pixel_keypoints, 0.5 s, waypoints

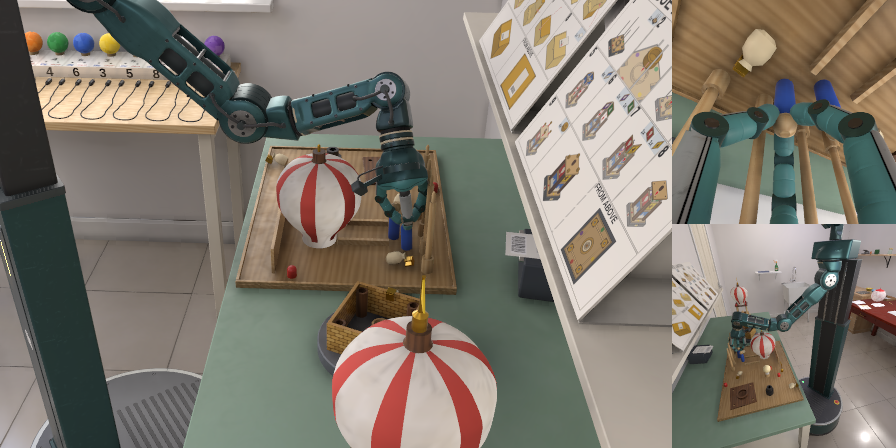R 133 -11 1406, 15 77 62, -6 -62 78, 12, tips 0 -13 152, 13 8 152, -13 7 152. Base. Camera 838, 1 -84 -54

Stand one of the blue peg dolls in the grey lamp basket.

R553326439564418442564408437t500519489i475485482m525486483 B500500500
